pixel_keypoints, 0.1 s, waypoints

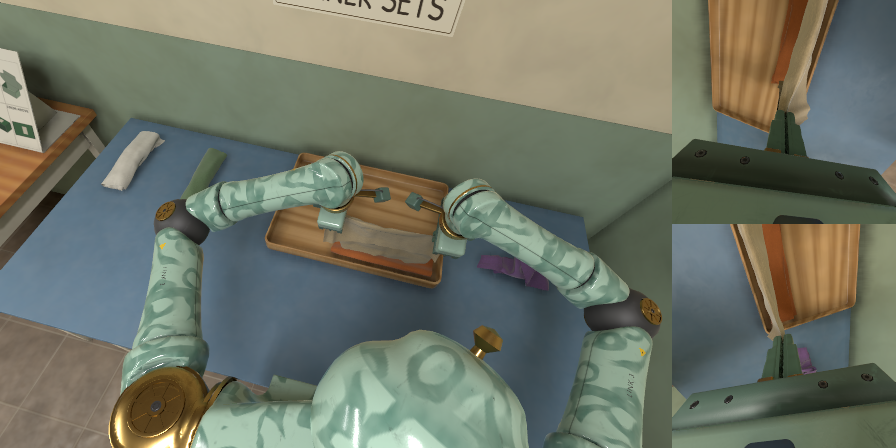R 220 27 724, 2 24 97, 23 -94 23, 2. L 4 -20 743, 3 24 97, -23 95 -23, 2. Base. Camera 874, 5 -53 -85

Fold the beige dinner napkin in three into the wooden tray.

R618497501600527500601508502 L499460499500490500502480498 B500500500
